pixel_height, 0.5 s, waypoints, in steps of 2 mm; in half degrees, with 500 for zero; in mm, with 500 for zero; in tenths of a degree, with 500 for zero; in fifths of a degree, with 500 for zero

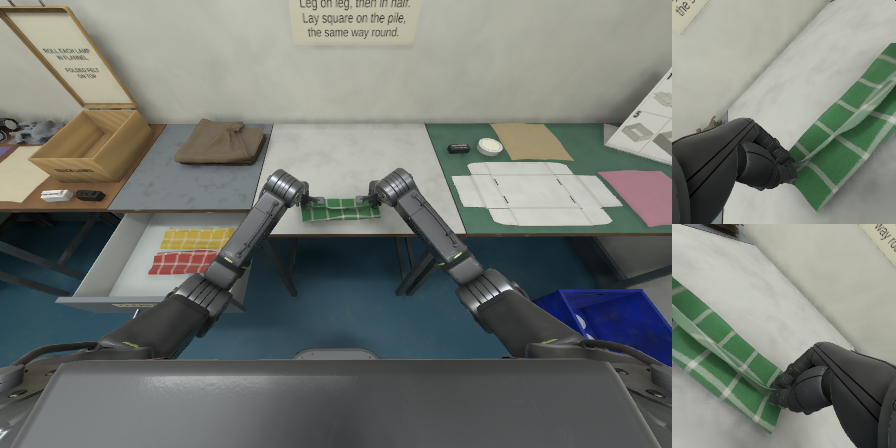R 117 556 450, 0 100 0, -5 0 100, 0, tips 14 33 106, 20 43 106, 3 39 106, -10 38 102, -24 40 92. L -99 556 447, -1 100 0, -5 0 -100, 0, tips 13 -35 105, 17 -46 106, 4 -44 106, -10 -39 103, -23 -40 92. Base. Head 0 56. Camera 1387, 0 83 56, 100 0 0

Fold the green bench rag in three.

R370200405463499498500t500519493i497489496m501495497r500501500l500500500 L305201405464500501501t502482493i500512495m500506497r500499500l500500500 B500500500 E499500
